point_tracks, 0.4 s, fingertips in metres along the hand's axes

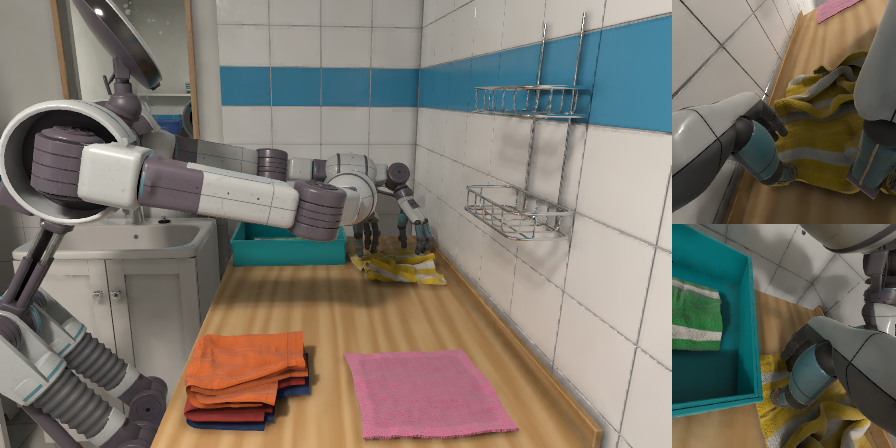R 98 83 1601, 0 97 26, 44 -23 87, 56, tips 21 20 153, 30 96 154, 6 96 154. L 261 76 1627, -1 97 26, -57 -22 79, 54, tips 22 -21 153, 29 -95 155, 6 -96 154. Base. Camera 543, 1 -96 -26
0: (364.6, 212.9, 1.570)
1: (359.7, 250.5, 1.568)
2: (368.3, 244.4, 1.634)
3 thumb: (0.021, 0.020, 0.153)
4 index: (0.030, 0.096, 0.154)
5 middle: (0.006, 0.096, 0.154)
10: (412.6, 211.2, 1.596)
11: (403.4, 242.4, 1.656)
12: (418.5, 247.9, 1.597)
13 thumb: (0.022, -0.021, 0.153)
14 index: (0.029, -0.095, 0.155)
15 middle: (0.006, -0.096, 0.154)
base: (0.000, 0.000, 0.000)

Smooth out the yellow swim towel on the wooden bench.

0: (364.7, 218.0, 1.573)
1: (359.4, 255.5, 1.571)
2: (368.1, 249.2, 1.637)
3 thumb: (0.021, 0.019, 0.154)
10: (412.4, 216.3, 1.598)
11: (403.2, 247.3, 1.659)
12: (418.3, 253.0, 1.600)
13 thumb: (0.022, -0.020, 0.153)
